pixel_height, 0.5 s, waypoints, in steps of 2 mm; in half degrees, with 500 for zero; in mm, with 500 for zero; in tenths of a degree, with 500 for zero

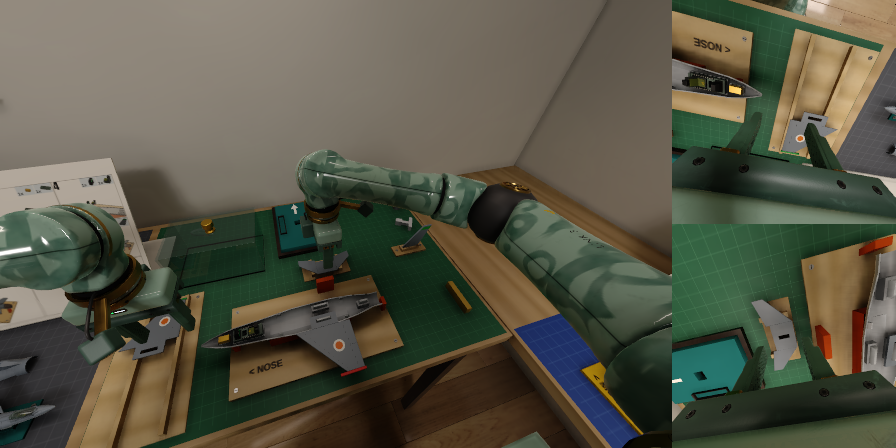R -26 422 353, 0 100 0, 27 0 -96, 49. L -279 389 167, 1 100 1, -96 1 -27, 60. Base. Camera 1287, 0 68 73, 100 0 0

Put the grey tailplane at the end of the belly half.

R324253432500500500500 L132342433499500500500 B500499500
